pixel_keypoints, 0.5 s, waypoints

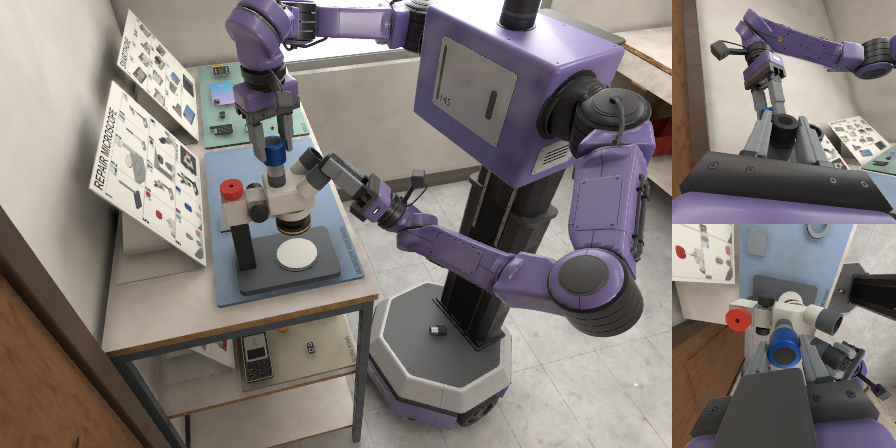R -111 -136 788, 0 72 70, 81 -41 41, 43. L -7 -108 812, -78 -61 -17, 11 -40 91, 34. Base. Camera 1607, 0 -72 -70

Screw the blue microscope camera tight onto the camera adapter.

R430290501425376532449392468 L545470500497405497493417503 B500500500
